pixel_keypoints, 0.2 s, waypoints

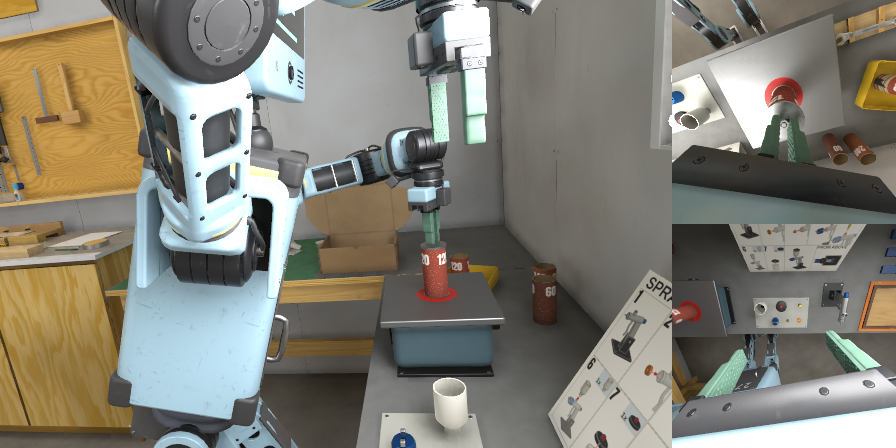R 141 -108 491, 12 97 22, 5 21 -98, 110. L 219 30 945, 12 97 22, 64 -24 73, 12. Base. Camera 531, -12 -97 -21

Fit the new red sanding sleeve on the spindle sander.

R611200501601362501637361501 L591440500599515503589521497 B499500500
